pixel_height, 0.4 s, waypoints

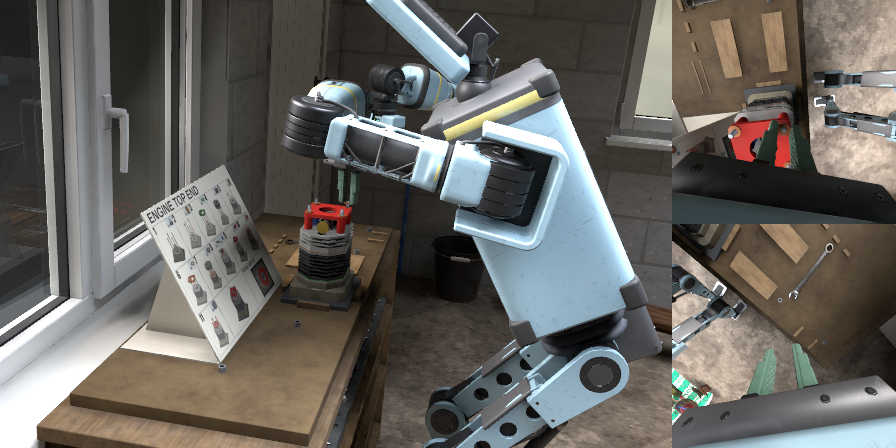R 141 394 1869, 0 100 0, -70 0 72, 24. L 57 425 1588, 2 100 4, 86 0 -51, 17. Base. Camera 665, 2 29 96, 100 -7 0

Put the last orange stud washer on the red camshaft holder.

R379159271 L347200233500500500495
